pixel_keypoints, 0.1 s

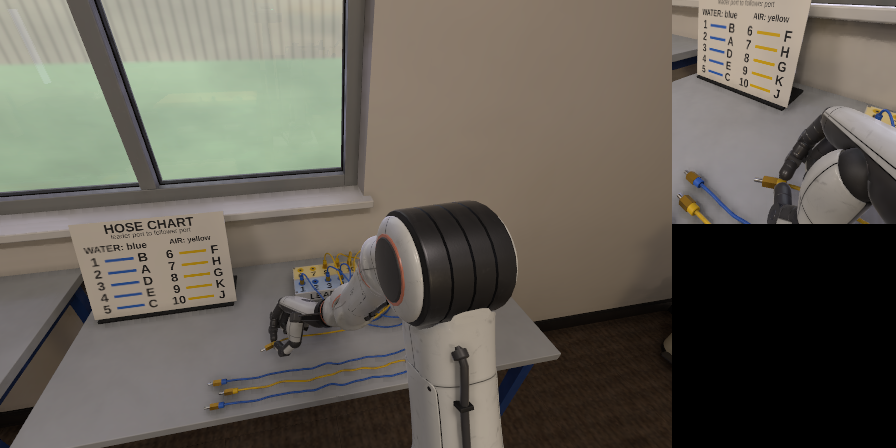R -163 321 816, -48 84 27, -44 -50 75, 0, tips 24 52 155, 26 78 158, 9 64 89, -14 61 79, -31 59 72. Base. Camera 774, 0 -83 -56

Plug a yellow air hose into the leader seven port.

R457613483439670486437661486t503518490i504482489m500499500r500500500l501500501
